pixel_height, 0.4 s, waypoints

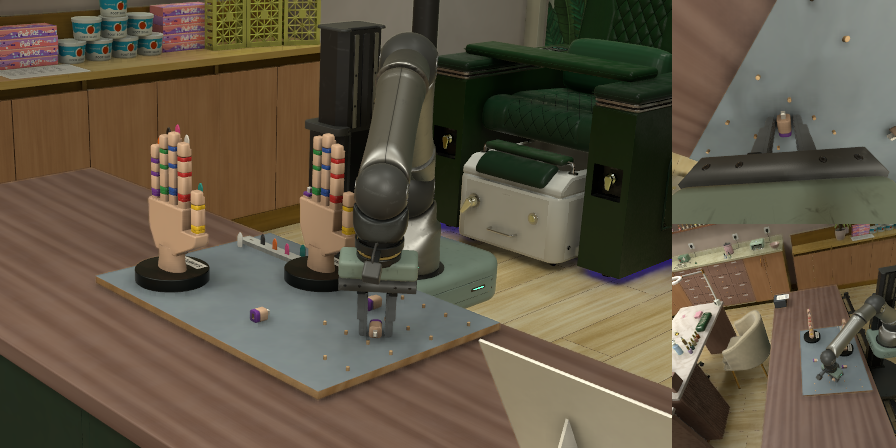R 78 641 1523, 1 98 19, -100 0 6, 26. Base. Camera 670, 1 30 95, 100 -3 0

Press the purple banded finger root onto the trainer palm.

R375325030500500500474
